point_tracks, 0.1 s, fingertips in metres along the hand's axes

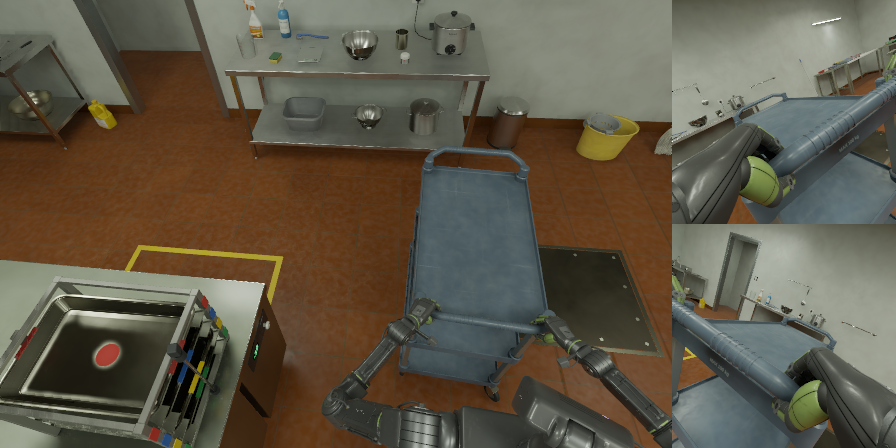R 690 366 1337, -33 24 91, -13 -97 21, 2, tips 17 34 122, 21 53 124, 3 49 122, -12 53 121, -27 63 110. L 363 328 1389, 54 34 77, -39 91 -13, 5, tips 15 -34 123, 22 -56 125, 5 -52 124, -13 -57 122, -27 -66 109. Base. Camera 1406, -5 -63 -78
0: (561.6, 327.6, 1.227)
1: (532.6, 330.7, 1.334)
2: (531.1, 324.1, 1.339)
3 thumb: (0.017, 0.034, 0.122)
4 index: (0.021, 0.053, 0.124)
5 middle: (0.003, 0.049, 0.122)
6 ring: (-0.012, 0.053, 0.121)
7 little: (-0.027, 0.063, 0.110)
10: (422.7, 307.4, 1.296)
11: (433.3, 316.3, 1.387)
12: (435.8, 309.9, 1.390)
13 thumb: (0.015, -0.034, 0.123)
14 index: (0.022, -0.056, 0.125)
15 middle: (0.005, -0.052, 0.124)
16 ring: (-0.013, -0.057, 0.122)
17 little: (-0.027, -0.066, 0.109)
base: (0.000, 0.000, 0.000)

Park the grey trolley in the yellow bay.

0: (562.3, 327.4, 1.223)
1: (533.2, 329.9, 1.331)
2: (531.9, 324.0, 1.335)
3 thumb: (0.023, 0.073, 0.102)
4 index: (0.019, 0.030, 0.113)
5 middle: (0.005, 0.043, 0.118)
6 ring: (-0.012, 0.047, 0.118)
7 little: (-0.027, 0.058, 0.109)
10: (422.4, 306.9, 1.293)
11: (433.3, 315.1, 1.385)
12: (435.3, 309.9, 1.387)
13 thumb: (0.019, -0.073, 0.101)
14 index: (0.019, -0.033, 0.114)
15 middle: (0.005, -0.043, 0.119)
16 ring: (-0.012, -0.053, 0.120)
17 little: (-0.027, -0.064, 0.109)
base: (0.002, 0.000, 0.002)
